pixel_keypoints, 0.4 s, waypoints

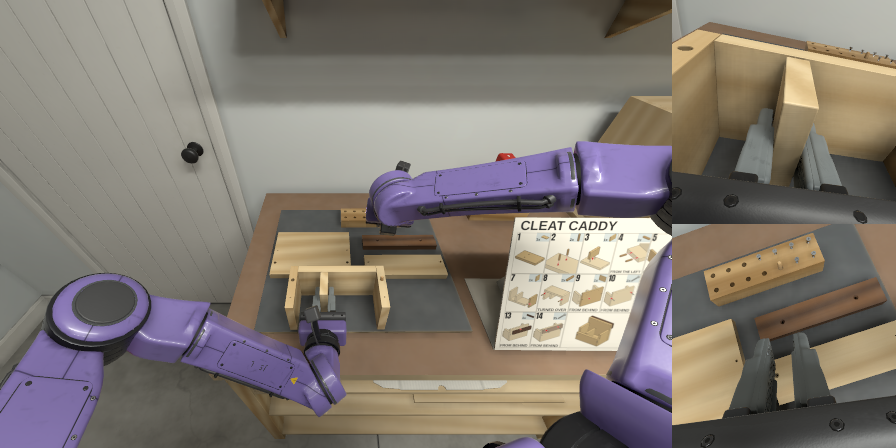R 121 -7 655, 10 17 98, 99 10 -12, 19. L -27 169 640, 0 -51 86, 100 0 0, 22. Base. Head -15 43. Camera 615, 0 -73 -68

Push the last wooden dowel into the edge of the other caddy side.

R562450789540473730552468748 L486669500492603500483603500 B500500500
